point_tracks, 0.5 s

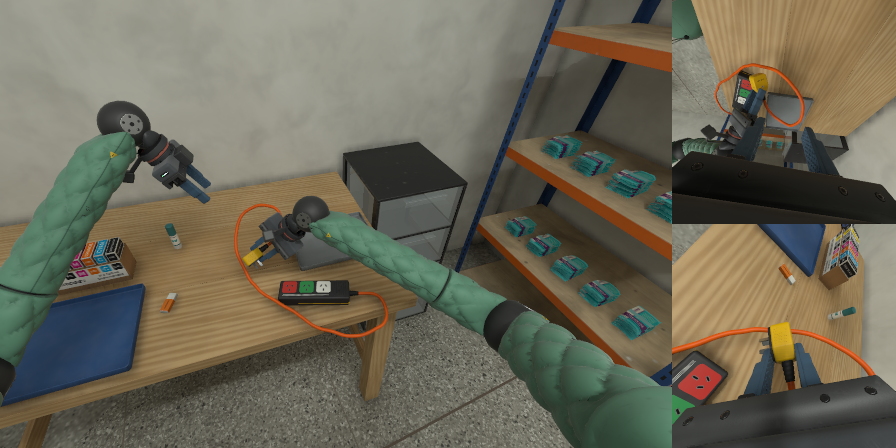R -209 77 846, -72 49 50, -60 -80 -9, 29. L -323 -83 758, 45 55 70, -26 -67 69, 52. Camera 740, 0 -76 -64
0: (286.6, 230.5, 0.786)
1: (264.2, 258.2, 0.848)
2: (253.1, 244.2, 0.844)
10: (161.6, 154.9, 0.673)
11: (203.6, 180.9, 0.783)
12: (202.6, 198.3, 0.733)

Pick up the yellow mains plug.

0: (291.6, 238.9, 0.725)
1: (258.9, 246.4, 0.797)
2: (254.0, 241.2, 0.785)
10: (168.5, 156.8, 0.689)
11: (206.7, 185.1, 0.797)
12: (207.8, 199.8, 0.744)
